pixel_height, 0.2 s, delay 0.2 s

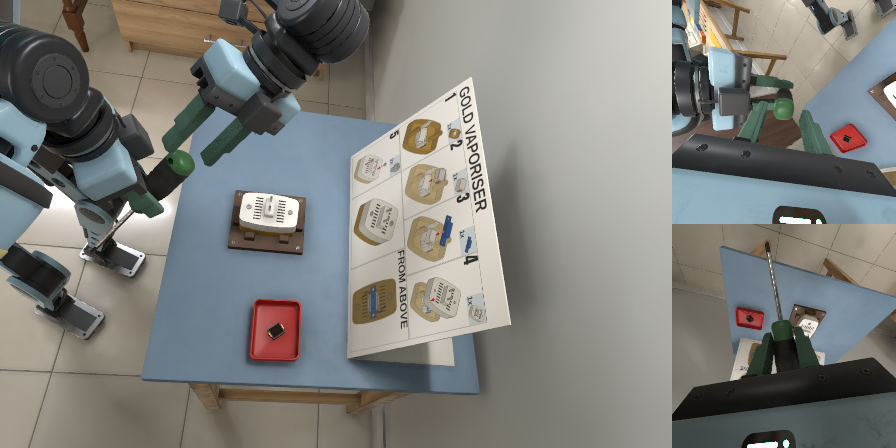R -144 502 288, 28 96 4, -43 8 90, 29. L -88 439 322, -63 70 -35, 65 71 25, 46. Camera 758, 16 87 47, 98 -18 0

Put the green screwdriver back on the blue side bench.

R146194256500500500471 L206132336500501500500
